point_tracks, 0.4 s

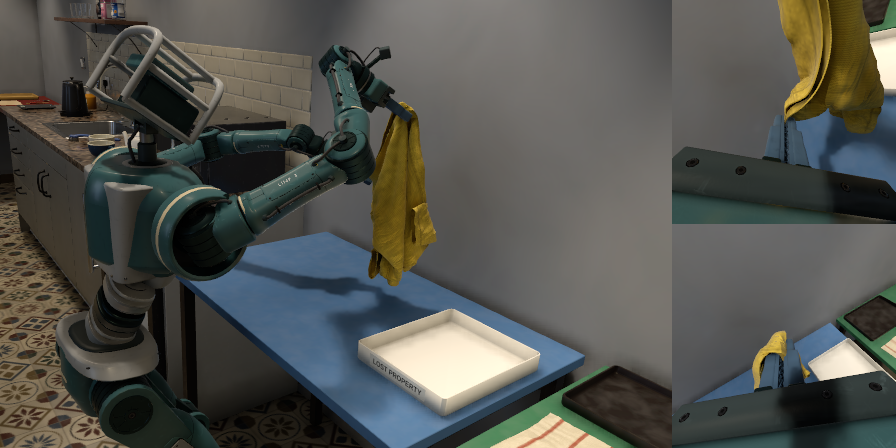R 163 -257 1395, 79 49 38, 26 28 -92, 3. L 86 -121 1583, 86 50 11, -43 82 -37, 2. Base. Camera 1507, 5 -95 -31
0: (365.2, 84.9, 1.350)
1: (402.4, 113.8, 1.405)
2: (406.0, 114.9, 1.384)
10: (328.7, 155.0, 1.569)
11: (365.5, 181.3, 1.578)
12: (368.9, 174.7, 1.587)
base: (0.000, 0.000, 0.000)

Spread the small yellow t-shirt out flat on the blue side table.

0: (363.3, 86.8, 1.327)
1: (394.7, 116.0, 1.403)
2: (400.6, 117.1, 1.382)
10: (317.6, 139.7, 1.566)
11: (352.2, 168.6, 1.585)
12: (355.9, 162.4, 1.593)
